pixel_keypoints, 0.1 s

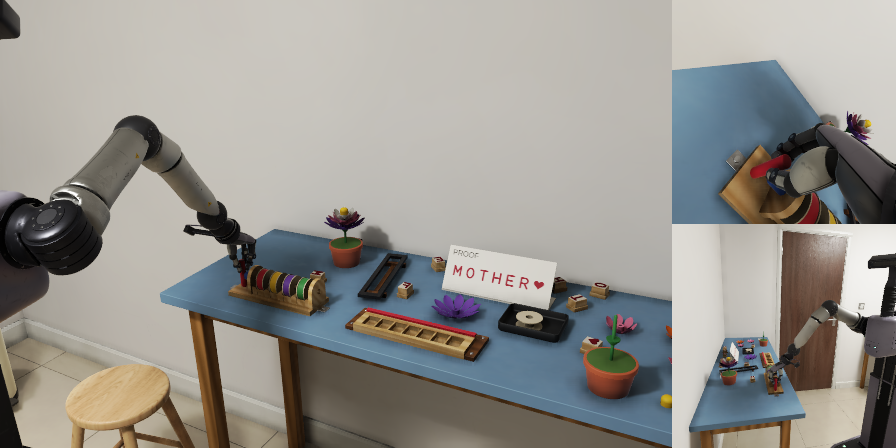R -236 108 1656, 6 93 36, 52 -33 78, 8, tips 13 28 104, 20 49 105, 5 48 105, -8 36 47. Base. Camera 740, -5 -93 -35

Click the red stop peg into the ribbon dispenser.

R401499501404567502409563498t502518493i498490497m500492496r500500500 B500500500
